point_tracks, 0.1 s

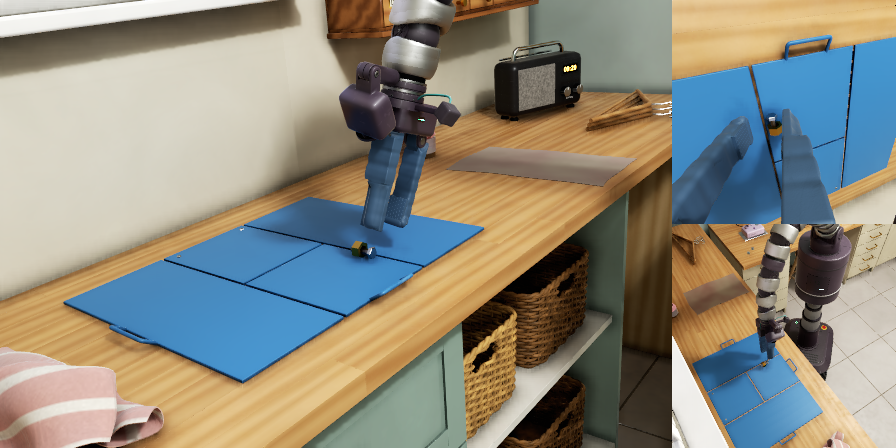R 58 -5 1043, -20 96 18, -62 1 -78, 44. Camera 418, -10 -94 -34
0: (391.2, 140.6, 1.022)
1: (386.0, 219.7, 1.068)
2: (361.2, 220.1, 1.018)

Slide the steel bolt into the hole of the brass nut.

0: (411.7, 112.1, 1.009)
1: (413.5, 193.8, 1.070)
2: (373.8, 192.5, 0.989)
